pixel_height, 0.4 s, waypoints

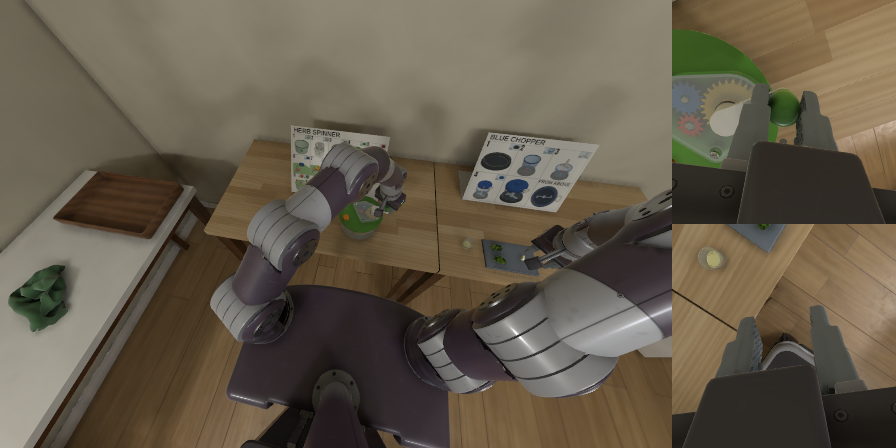R 541 556 229, 29 94 19, 55 0 -84, 40. L 199 703 489, 16 97 18, 74 0 -67, 24. Base. Camera 871, 0 86 51, 100 0 0

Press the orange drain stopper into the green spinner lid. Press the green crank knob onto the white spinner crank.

R539255315500500500500 L386208158499498501476 B500500500
